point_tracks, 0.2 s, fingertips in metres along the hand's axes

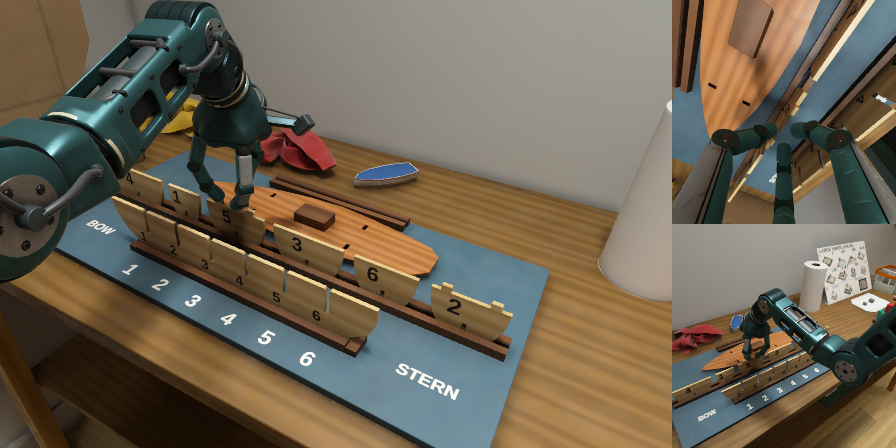R -147 -44 674, -14 78 61, -51 48 -72, 20, tips 0 -19 153, 16 9 153, -16 9 153. Camera 452, 3 -82 -56
0: (231.4, 114.4, 0.600)
1: (240.2, 186.3, 0.688)
2: (221.5, 198.3, 0.659)
3 thumb: (0.000, -0.019, 0.153)
4 index: (0.016, 0.009, 0.153)
5 middle: (-0.016, 0.009, 0.153)

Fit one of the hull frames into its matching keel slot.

0: (231.0, 117.0, 0.601)
1: (239.9, 188.4, 0.689)
2: (221.3, 200.5, 0.660)
4 index: (0.015, 0.009, 0.153)
